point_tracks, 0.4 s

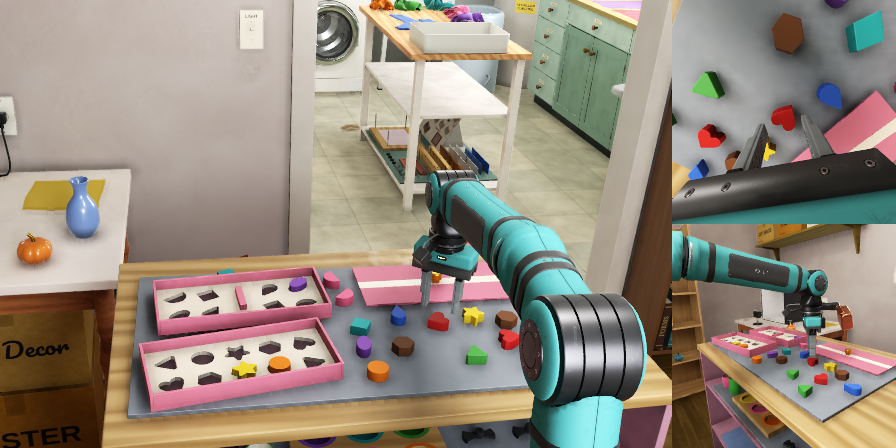R 196 147 1518, -4 90 44, -90 -23 37, 48. Base. Camera 852, 4 -90 -44
0: (445.9, 245.0, 1.465)
1: (456.5, 306.3, 1.505)
2: (422.3, 296.8, 1.531)
base: (0.000, 0.000, 0.000)

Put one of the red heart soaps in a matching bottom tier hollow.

0: (447.0, 248.2, 1.466)
1: (457.7, 309.3, 1.507)
2: (423.5, 299.9, 1.532)
